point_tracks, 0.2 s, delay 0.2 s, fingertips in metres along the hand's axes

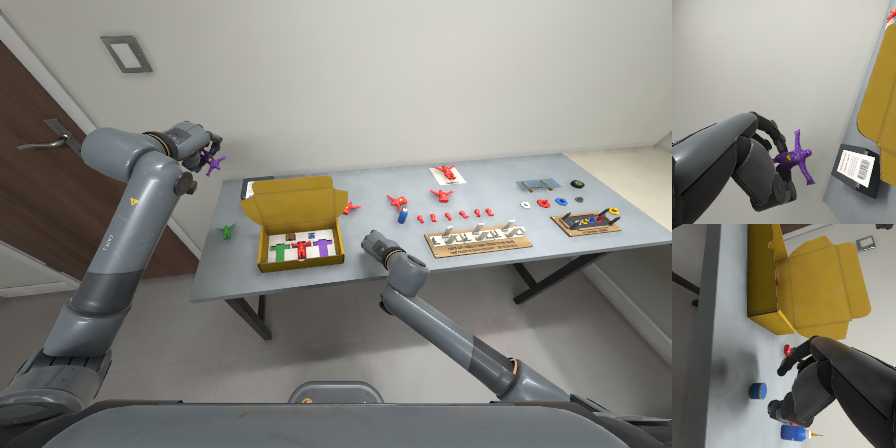R 135 73 712, 32 5 95, -76 -58 29, 22, tips 17 20 124, 26 73 125, 6 44 75, -13 40 67. L -326 -169 567, -23 12 96, -40 89 -21, 9, tips 17 -28 108, 25 -62 109, 6 -45 64, -14 -43 56. Base. Head 0 50. Camera 645, 0 -64 -77
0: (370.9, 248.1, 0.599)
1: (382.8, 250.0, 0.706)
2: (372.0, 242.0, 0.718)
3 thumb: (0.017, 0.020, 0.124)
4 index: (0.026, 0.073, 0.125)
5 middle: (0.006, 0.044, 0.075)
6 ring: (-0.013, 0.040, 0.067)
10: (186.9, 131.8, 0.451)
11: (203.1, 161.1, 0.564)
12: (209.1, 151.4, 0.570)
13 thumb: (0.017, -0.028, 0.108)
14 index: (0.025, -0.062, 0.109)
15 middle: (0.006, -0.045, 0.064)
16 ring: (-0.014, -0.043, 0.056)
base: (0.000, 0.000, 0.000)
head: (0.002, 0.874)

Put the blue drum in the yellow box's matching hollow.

0: (369.9, 253.2, 0.618)
1: (381.6, 254.3, 0.726)
2: (371.0, 246.4, 0.738)
10: (186.9, 131.7, 0.451)
11: (204.0, 159.5, 0.565)
12: (208.1, 152.9, 0.569)
13 thumb: (0.018, -0.032, 0.106)
14 index: (0.025, -0.058, 0.107)
16 ring: (-0.013, -0.043, 0.056)
